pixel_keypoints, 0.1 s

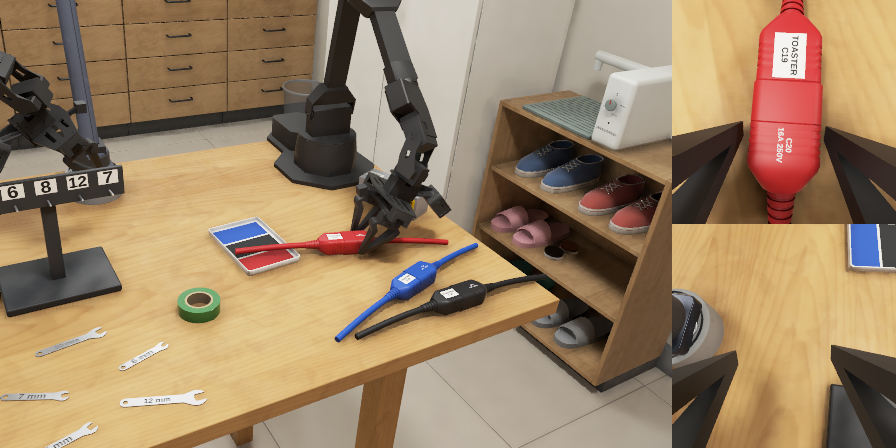R -400 -95 1072, 33 57 75, 67 42 -61, 60. L 43 30 1159, -48 82 30, -26 -47 84, 52. Camera 619, 8 -86 -50

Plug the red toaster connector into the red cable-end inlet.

R204334500243398500264425500 L558438500518509502530541498
